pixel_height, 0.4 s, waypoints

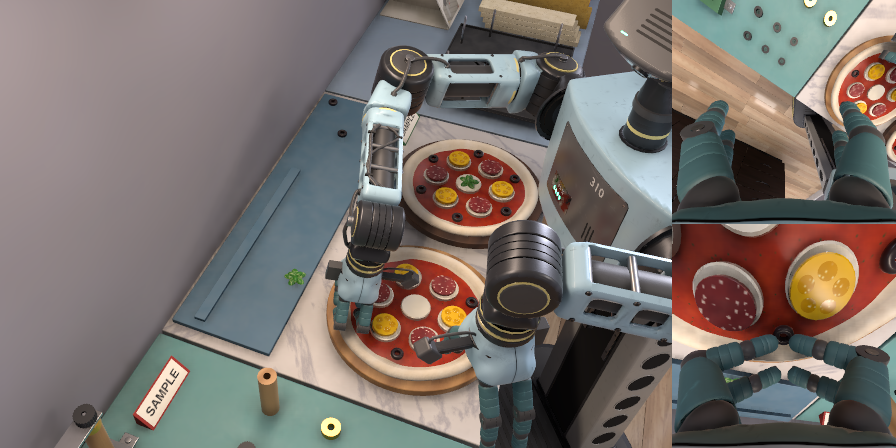R 34 938 664, -17 98 0, -3 0 -100, 9, tips 19 -12 109, 19 12 109, -19 11 108, -19 -11 108. L 178 697 389, 0 100 0, -22 0 98, 112, tips 19 66 131, 19 -66 131, -19 -66 131, -19 66 131. Base. Camera 964, 1 73 68, 100 -2 0

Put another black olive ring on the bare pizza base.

R345299049500501500511t500494500i500506500m500507501r500492501 L481390266500500500500
